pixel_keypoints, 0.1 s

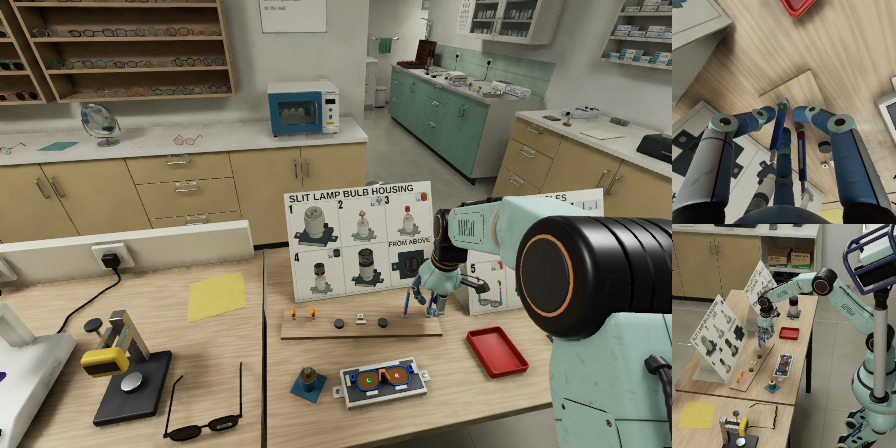R 236 198 767, 0 76 65, -86 33 -39, 22, tips 0 -20 146, 16 10 146, -16 9 147. Base. Camera 659, 0 -83 -56

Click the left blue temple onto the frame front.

R604572505600612506585625503t500499500i500499501m500501500
